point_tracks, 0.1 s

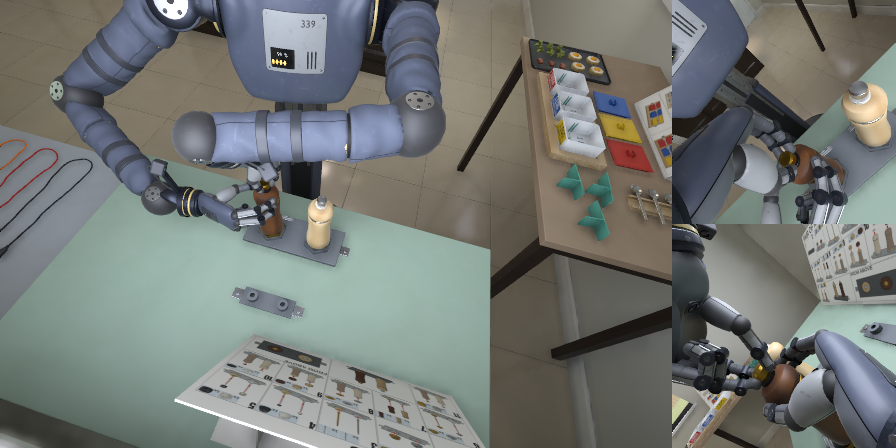R -154 -62 700, 85 -39 35, 51 73 -45, 47, tips 15 13 124, 24 75 125, 7 75 125, -10 43 56, -22 41 51. L -149 -84 673, -9 54 83, -47 72 -52, 11, tips 14 -32 124, 24 -59 125, 5 -58 125, -10 -43 56, -22 -41 51. Base. Camera 711, 9 -55 -83
0: (209.4, 215.4, 0.659)
1: (257.9, 184.0, 0.715)
2: (270.6, 205.4, 0.685)
3: (0.015, 0.013, 0.124)
4: (0.024, 0.075, 0.125)
5: (0.007, 0.075, 0.125)
6: (-0.010, 0.043, 0.056)
7: (-0.022, 0.041, 0.051)
10: (257.3, 138.8, 0.573)
11: (259.2, 187.5, 0.665)
12: (268.0, 177.8, 0.681)
13: (0.014, -0.032, 0.124)
14: (0.024, -0.059, 0.125)
15: (0.005, -0.058, 0.125)
16: (-0.010, -0.043, 0.056)
17: (-0.022, -0.041, 0.051)
base: (0.000, 0.000, 0.000)

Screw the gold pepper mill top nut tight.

0: (209.8, 216.0, 0.660)
1: (259.6, 186.8, 0.713)
2: (269.5, 203.5, 0.690)
3: (0.018, 0.047, 0.116)
4: (0.022, 0.058, 0.122)
5: (0.006, 0.058, 0.119)
6: (-0.010, 0.042, 0.056)
7: (-0.021, 0.041, 0.051)
10: (257.8, 139.2, 0.574)
11: (261.4, 186.4, 0.669)
12: (267.2, 180.3, 0.679)
13: (0.014, -0.049, 0.119)
14: (0.023, -0.050, 0.122)
15: (0.005, -0.052, 0.122)
17: (-0.021, -0.041, 0.051)
